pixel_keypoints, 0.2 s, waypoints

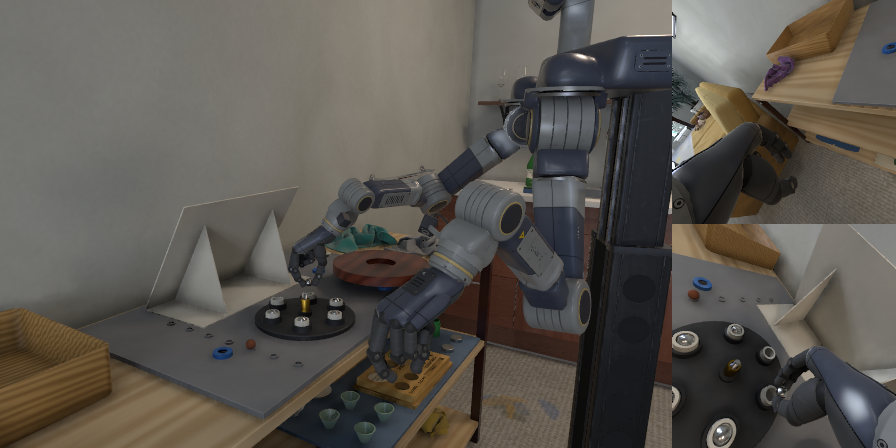R -67 138 1191, -1 98 20, -100 -1 3, 13, tips 15 32 124, 24 59 125, 7 61 125, -10 43 56, -22 42 51. L 88 190 653, 0 98 21, 93 -7 37, 25, tips 14 -26 125, 23 -67 126, 7 -67 126, -9 -40 66, -21 -39 59. Base. Camera 455, 1 -98 -20

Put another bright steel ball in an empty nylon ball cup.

R471517500475589499467589499t500508498i499498500m500495498r500500500l500500500 L568582500t500500500r500500500l500500500 B500500500
